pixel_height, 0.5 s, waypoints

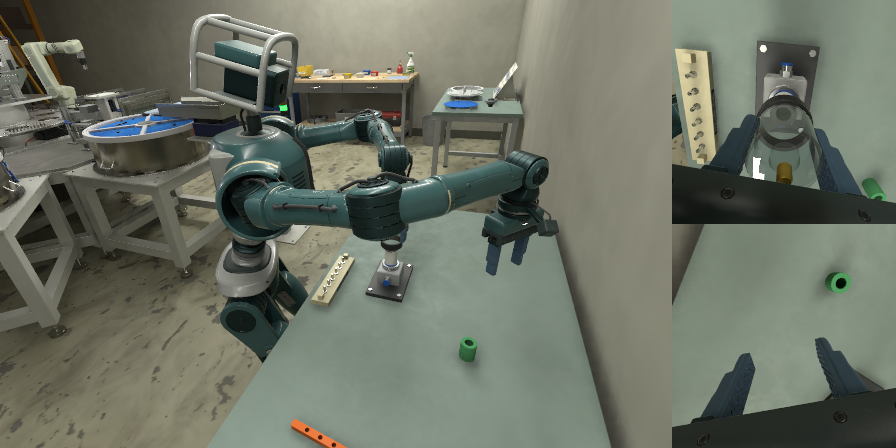R 330 455 609, 0 100 0, -90 0 -43, 62. L 120 488 801, 0 100 0, 87 0 -49, 54. Base. Camera 645, -3 49 87, 100 5 0

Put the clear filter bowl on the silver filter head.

R503262190500500500500 L390245122500500500490 B500500500
